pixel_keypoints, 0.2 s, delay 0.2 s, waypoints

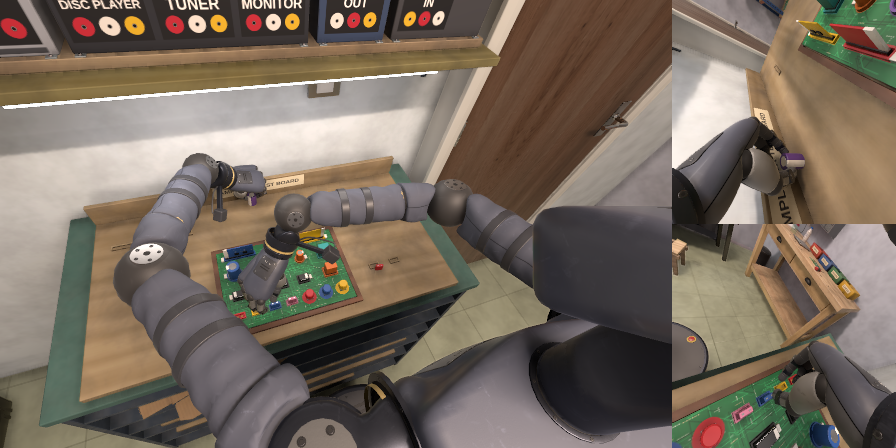R -145 171 691, -11 61 78, -54 62 -56, 5, tips 15 32 124, 16 61 126, 7 44 74, -10 40 66, -21 39 60. L -238 -79 908, -23 23 94, -94 21 -28, 10, tips 15 -29 124, 15 -64 126, 7 -44 64, -10 -41 57, -22 -41 52. Camera 739, 11 -61 -78

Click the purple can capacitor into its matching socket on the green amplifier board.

R451557503457591506446608499t500492500i499508499m500500500r500501500l500500500 L415418438412445447420443445t501490497i502511496m500499499r499499499l500499499
